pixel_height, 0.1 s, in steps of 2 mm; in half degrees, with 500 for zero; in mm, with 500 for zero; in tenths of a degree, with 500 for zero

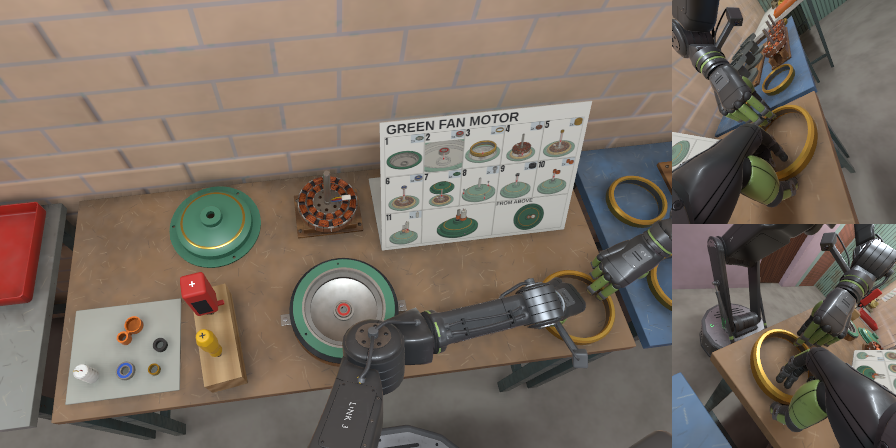R 562 985 357, 0 100 -1, -89 0 -46, 27, tips 15 26 124, 24 68 125, 6 68 125, -10 40 66, -21 39 59. L 432 987 291, 0 100 0, -89 0 -45, 15, tips 15 -26 125, 15 -68 126, 6 -44 74, -9 -40 66, -21 -39 60. Base. Camera 1799, 0 89 46, 100 0 0

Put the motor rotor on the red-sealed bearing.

R604288404500500500501t500500500i500500500m500500500r500500500l499500501 L548319403500500500501t500501500i500500500m500500500r500500500l500500500 B500500500
